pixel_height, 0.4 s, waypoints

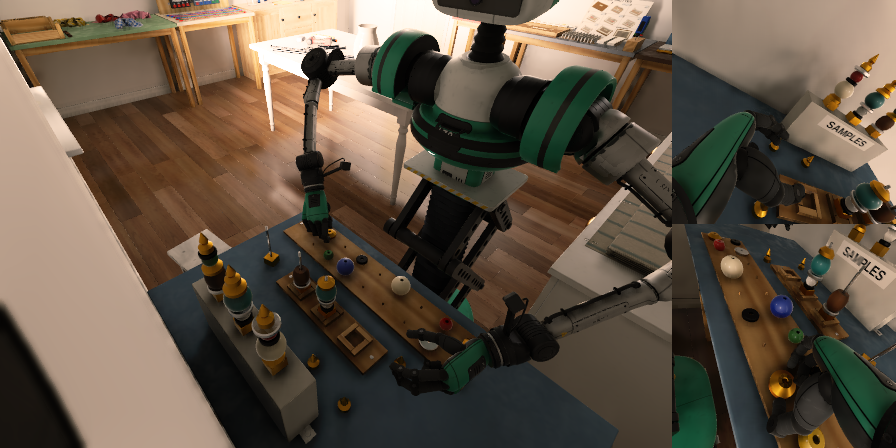R -14 691 747, 27 96 -5, -8 -3 -100, 27, tips 16 18 107, 16 76 108, 6 43 74, -10 40 66, -21 39 60. L 132 589 321, -83 33 45, 48 -1 88, 64, tips 15 -7 125, 24 -86 126, 6 -86 125, -10 -40 66, -21 -39 60. Base. Camera 702, 0 66 76, 100 -1 0

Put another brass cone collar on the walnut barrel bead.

R329236004500500500497t501502500i500497500m500500500r500500500l500500500 L405351112500500500501i500500500m500499500r500500500l500500499 B500500500
